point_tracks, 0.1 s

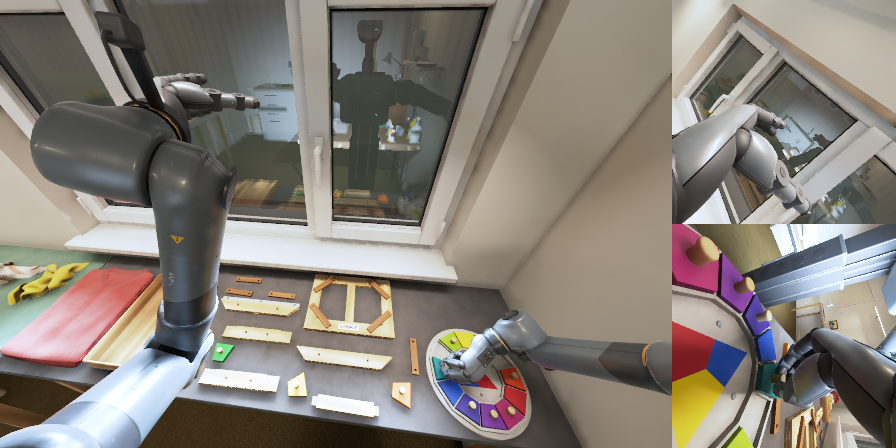R 319 406 643, -50 44 75, -61 44 -66, 5, tips 16 35 123, 25 60 124, 6 54 124, -14 43 56. L -180 -207 359, 52 -48 71, 84 41 -35, 96, tips 17 13 122, 29 -106 123, 6 -107 125, -18 -107 121. Base. Camera 770, 0 -78 -63
0: (488.5, 366.1, 0.553)
1: (447.3, 360.6, 0.651)
2: (444.9, 368.2, 0.634)
3: (0.016, 0.035, 0.123)
4: (0.025, 0.060, 0.124)
5: (0.006, 0.054, 0.124)
6: (-0.014, 0.043, 0.056)
10: (137.0, 100.8, 0.274)
11: (248.5, 101.8, 0.339)
12: (199.8, 86.8, 0.379)
13: (0.017, 0.013, 0.122)
14: (0.029, -0.106, 0.123)
15: (0.006, -0.107, 0.125)
16: (-0.018, -0.107, 0.121)
base: (0.000, 0.000, 0.000)

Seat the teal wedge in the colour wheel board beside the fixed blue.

0: (489.6, 366.4, 0.552)
1: (448.4, 362.0, 0.649)
2: (446.5, 368.0, 0.636)
3: (0.018, 0.048, 0.119)
4: (0.024, 0.051, 0.121)
5: (0.006, 0.051, 0.123)
6: (-0.013, 0.043, 0.056)
10: (136.8, 100.9, 0.274)
11: (248.4, 101.9, 0.339)
12: (199.7, 86.8, 0.379)
